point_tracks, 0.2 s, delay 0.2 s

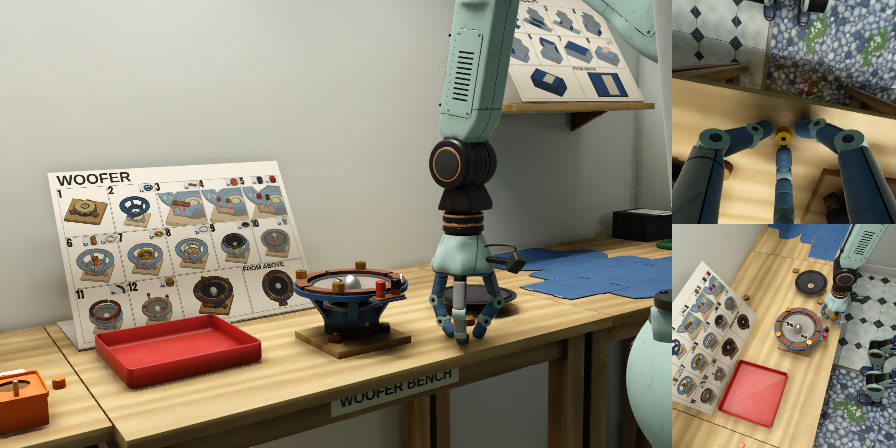R 191 160 1023, 3 99 14, -98 6 -21, 28, tips 0 -22 146, 19 11 147, -19 11 147. Base. Camera 321, -3 -99 -14
0: (462.4, 251.1, 1.006)
1: (477.6, 328.5, 1.028)
2: (447.7, 331.5, 1.018)
3: (0.000, -0.022, 0.146)
4: (0.019, 0.011, 0.147)
5: (-0.019, 0.011, 0.147)
base: (0.000, 0.000, 0.000)

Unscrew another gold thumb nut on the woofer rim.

0: (462.6, 218.3, 0.999)
1: (478.6, 297.4, 1.018)
2: (447.2, 299.1, 1.014)
4: (0.020, 0.012, 0.147)
5: (-0.018, 0.011, 0.147)
